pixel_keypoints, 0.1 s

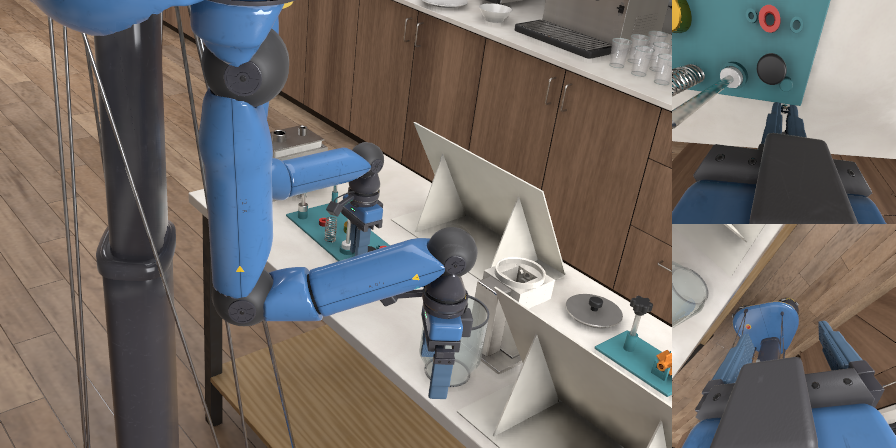R 159 236 1382, -6 87 49, 2 50 -87, 94. L 52 56 1944, -6 87 49, 52 45 -72, 10. Base. Camera 1067, 6 -87 -49

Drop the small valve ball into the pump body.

R605625500 L526435491524509493519502490 B500500500
